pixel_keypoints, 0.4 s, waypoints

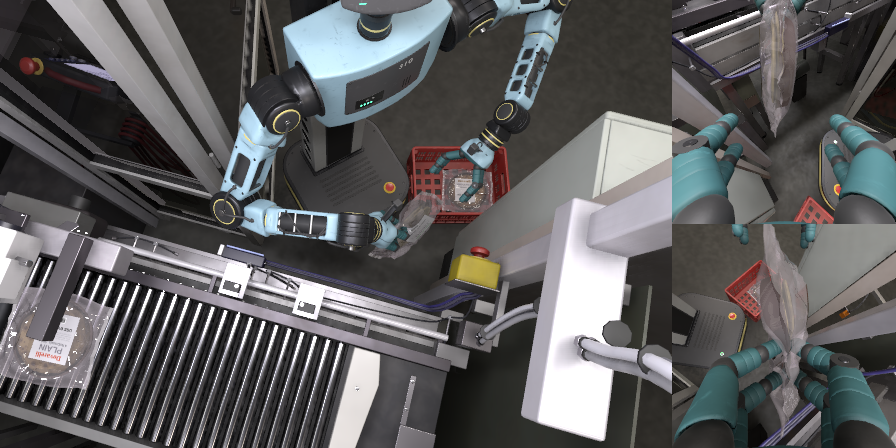R 147 17 1169, 50 3 86, 63 68 -39, 4, tips 19 -8 127, 19 12 131, -19 12 131, -19 -7 127. L 305 -109 1240, -58 70 41, -63 -71 31, 95, tips 18 55 131, 19 -56 131, -19 -55 131, -19 55 131. Camera 2010, 1 -24 -97

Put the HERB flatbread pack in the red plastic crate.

R546508564560504559564510563t499524485i500457465m500458466r500534473 L645386500599417499627458501t500500500i500501500m500500500r500500500
